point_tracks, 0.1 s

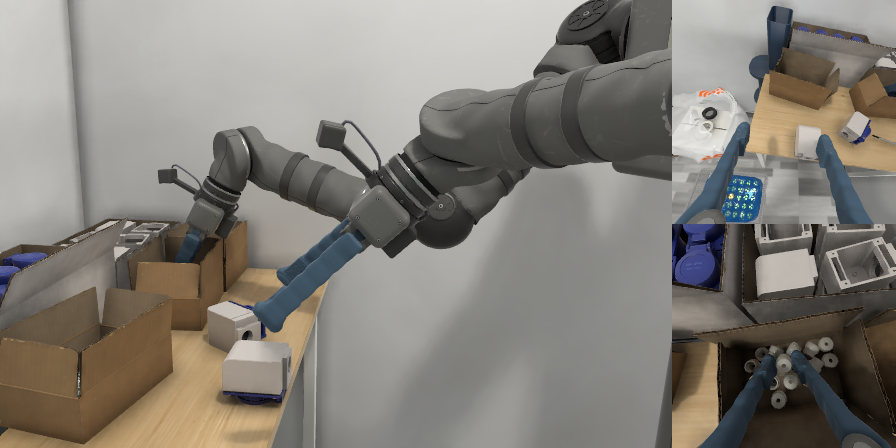R -276 99 1027, -49 85 20, 1 -23 97, 23. L -56 75 654, -73 64 23, 10 -23 97, 100. Camera 389, 2 -97 -23
0: (203.6, 221.2, 1.003)
1: (168.3, 285.4, 1.007)
2: (175.1, 277.2, 1.048)
10: (365.2, 220.5, 0.626)
11: (292.3, 275.2, 0.712)
12: (271.3, 313.0, 0.596)

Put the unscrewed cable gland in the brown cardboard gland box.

0: (203.8, 221.3, 1.003)
1: (167.3, 286.7, 1.000)
2: (176.1, 276.1, 1.055)
10: (365.3, 220.6, 0.626)
11: (292.3, 275.3, 0.712)
12: (271.3, 312.9, 0.596)
